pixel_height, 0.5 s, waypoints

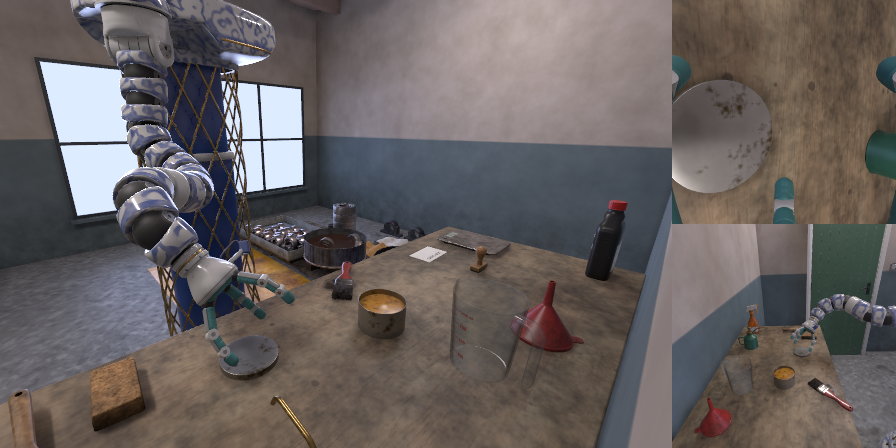R -136 338 490, 71 70 -8, 24 -36 -90, 136, tips 0 -76 147, 66 38 146, -66 38 146. Camera 419, 0 29 96, 100 -1 0

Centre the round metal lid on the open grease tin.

R259341039500500500499i500500500m500500500
